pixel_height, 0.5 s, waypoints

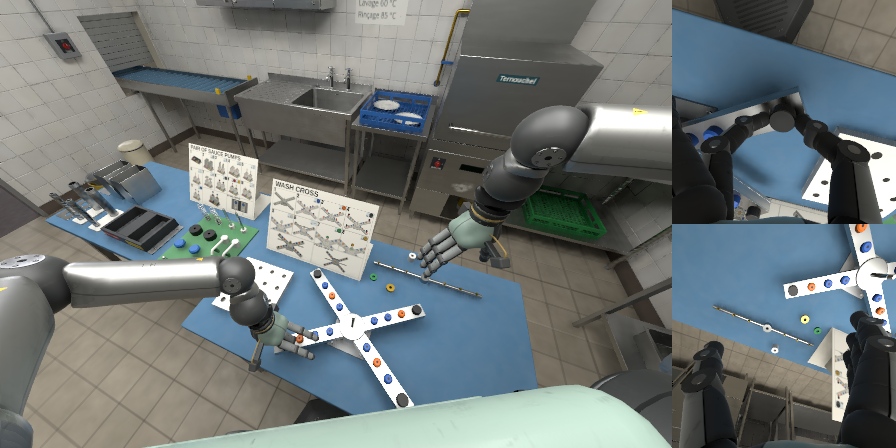R 281 445 297, 0 100 0, -99 0 -12, 126, tips 0 -75 145, 23 74 147, 0 74 147, -23 74 147. L -159 695 189, 10 99 -2, -97 10 20, 24, tips 0 20 145, 23 -102 129, 0 -22 146, -23 -101 130. Base. Head -7 47. Camera 780, 0 73 68, 100 0 0

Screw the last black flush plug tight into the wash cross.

R454259335500500500500t500500500i500500500m500500500r500500500 L280340085501565500483t500487495i500513510m500523491r500512509 B500500500
